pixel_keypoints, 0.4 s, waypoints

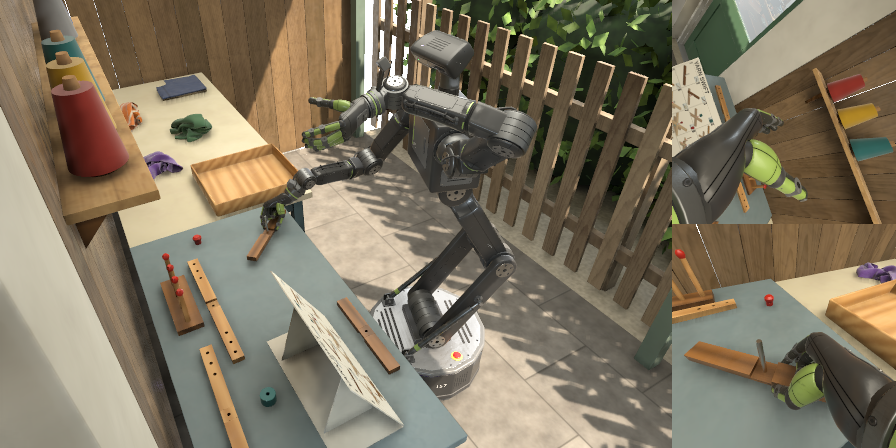R -244 11 1849, -14 99 5, -96 -15 24, 16, tips 15 26 124, 15 70 125, 6 45 63, -10 42 56, -22 42 51. L -60 -249 1162, -99 -3 12, 9 -83 55, 96, tips 15 12 123, 21 -106 124, 4 -106 125, -13 -107 122, -28 -104 102. Base. Camera 1151, -2 -80 -60

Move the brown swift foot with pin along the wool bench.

R439457502437505503432503501t505542479i508455477m500500500r500500500l500500500 L524341500476316500471368500
